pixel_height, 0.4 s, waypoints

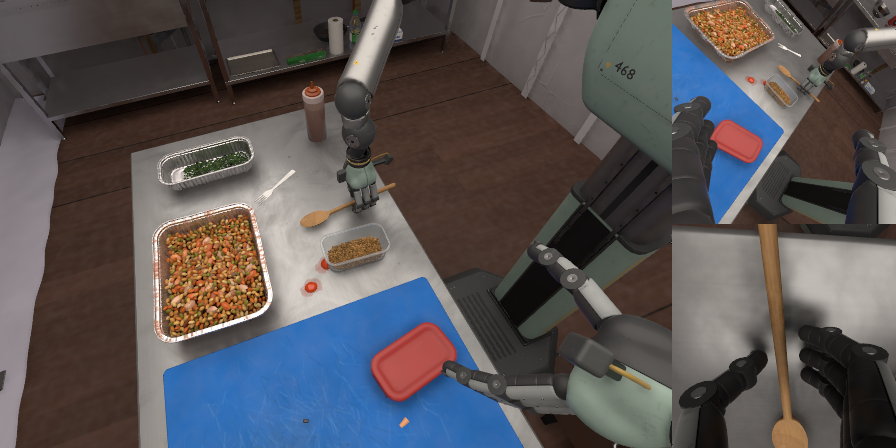R 32 754 623, 0 100 0, 46 0 -89, 30, tips 0 -25 145, 23 22 147, 0 22 147, -23 23 147. L 161 354 132, -43 60 67, 54 -43 72, 126, tips 0 76 145, 23 -74 147, 0 -74 147, -23 -74 147. Camera 772, -3 81 58, 100 4 0

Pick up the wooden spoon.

R357198015500500500487t500505500i500492500m500492500r500492500 L505316418500500500500
